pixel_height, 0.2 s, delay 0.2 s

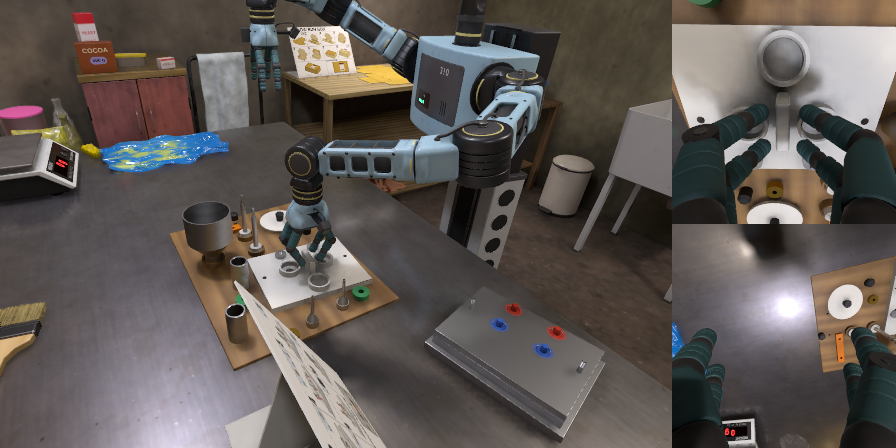R -173 244 1086, 0 100 0, 34 0 -94, 112, tips 19 -66 131, 19 66 131, -19 66 131, -19 -66 131. L -42 515 704, 0 100 0, -89 0 -45, 25, tips 18 21 131, 19 -20 131, -19 -20 131, -19 20 131. Base. Camera 578, 2 53 85, 100 -4 0

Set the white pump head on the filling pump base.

R265079334 L307256054500500500498t500498500i500503500m500502500r500498500
